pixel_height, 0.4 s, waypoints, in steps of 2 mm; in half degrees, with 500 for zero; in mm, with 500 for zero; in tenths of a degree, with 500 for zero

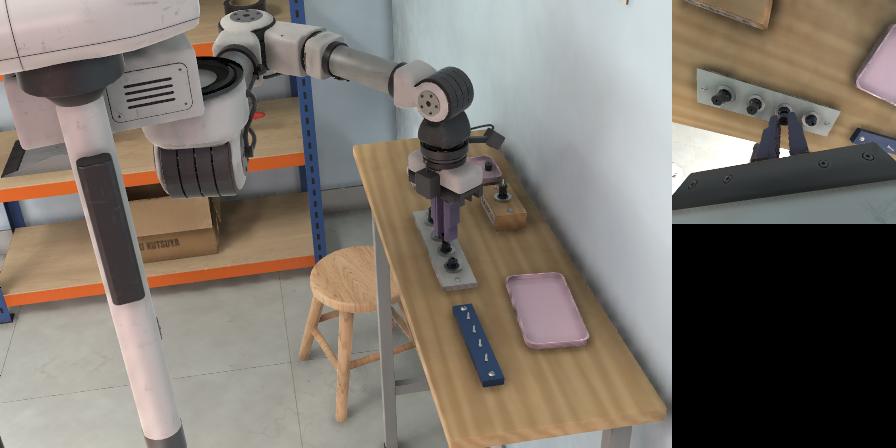R 117 728 1145, 1 100 0, 61 0 -79, 12. Base. Camera 1579, -4 52 85, 100 7 0

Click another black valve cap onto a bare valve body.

R445232422500500500495 B500500500
